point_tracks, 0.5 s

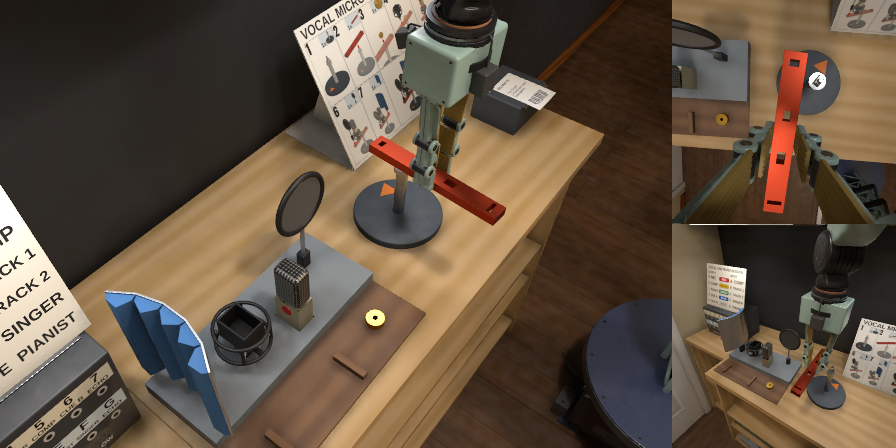R 152 -89 982, -2 67 74, 67 -53 51, 31. Base. Camera 1711, 0 -66 -75
0: (443.8, 103.7, 0.894)
1: (422.4, 174.3, 0.969)
2: (441.8, 158.4, 0.995)
base: (0.000, 0.000, 0.000)

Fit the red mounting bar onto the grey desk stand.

0: (408.6, 55.8, 0.974)
1: (395.4, 118.1, 1.062)
2: (406.5, 115.7, 1.066)
